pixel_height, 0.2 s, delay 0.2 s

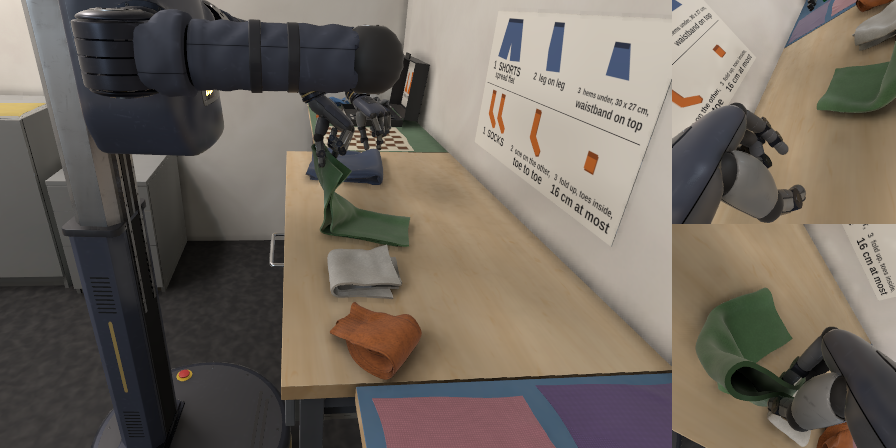R -5 309 919, -17 95 -28, 97 21 11, 0, tips 15 36 125, 17 51 126, 7 45 63, -10 43 56, -22 41 51. L 114 345 1183, 14 97 -21, -55 26 80, 22, tips 15 -21 124, 15 -73 125, 6 -43 74, -10 -40 66, -21 -39 60. Base. Camera 624, 2 45 89, 100 -4 0

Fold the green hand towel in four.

R328165315500509500500t504532486i507469483m500500500r500500500l501499501 L381148279500508499499t500500500i500500500m500500500r500500500l501500499 B500500537
